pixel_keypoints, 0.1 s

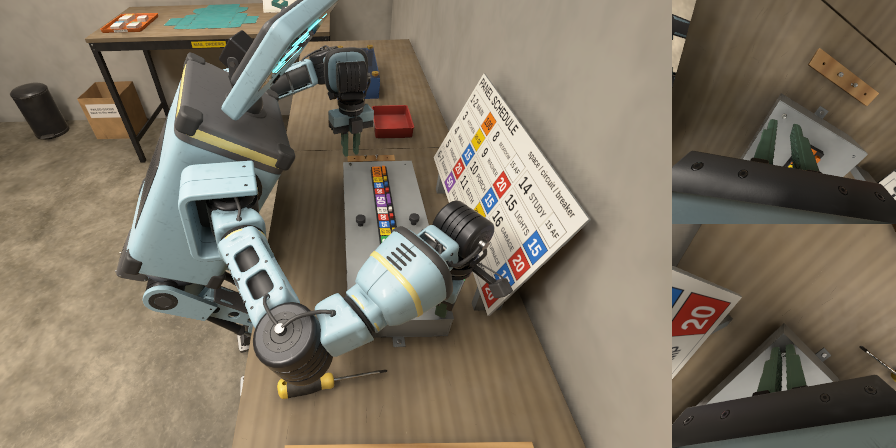R 205 161 745, 4 73 68, -51 60 -62, 8. L 41 -207 1088, 2 73 68, 94 -24 23, 20. Base. Camera 1565, -2 -73 -68

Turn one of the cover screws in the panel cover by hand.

R614563501607619495599627508 L514330500520387500507391500 B500500500
